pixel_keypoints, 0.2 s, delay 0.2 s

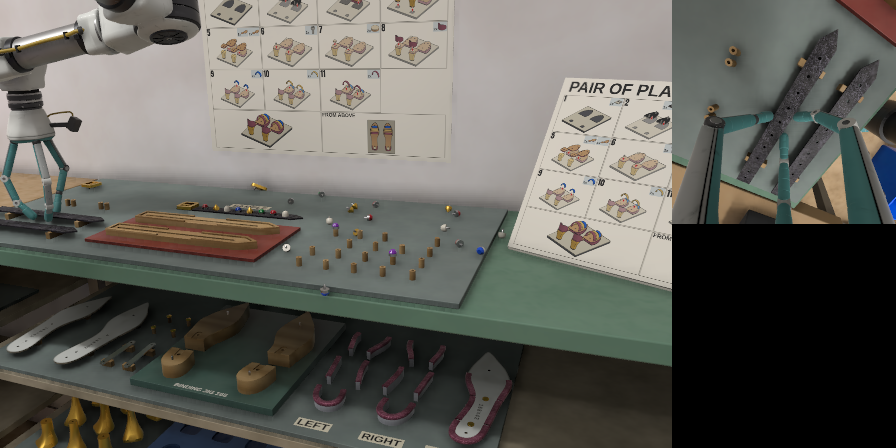R -569 -22 1239, 3 95 30, -39 29 -88, 34, tips 0 -25 200, 19 12 200, -19 11 199. Base. Camera 361, -3 -95 -30

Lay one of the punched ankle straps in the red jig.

R215380487233468482217476493t500503500i498497499m501498500 B500500500
